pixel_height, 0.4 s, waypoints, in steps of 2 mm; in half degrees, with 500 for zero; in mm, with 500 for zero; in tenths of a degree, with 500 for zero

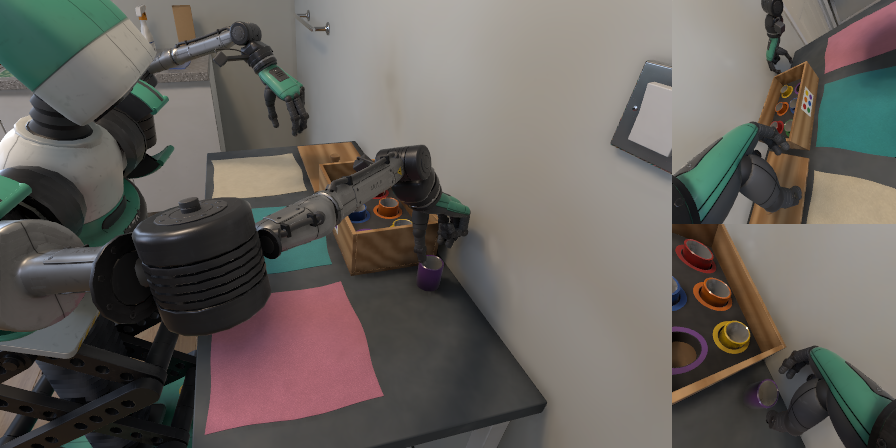R 187 439 570, 11 99 -12, 74 0 68, 55, tips 15 12 124, 24 82 125, 6 82 126, -10 41 66, -21 39 60. L -116 347 929, 6 99 9, -80 0 59, 54, tips 15 -12 124, 24 -81 125, 6 -81 125, -10 -41 66, -21 -40 59. Base. Camera 1312, 1 56 83, 100 -2 0

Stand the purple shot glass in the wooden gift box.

R429262416500500500500t500500500m500500500r500500500l499500500 L285125483500500500501t500501500i500500500m500500500r500500500l500500499
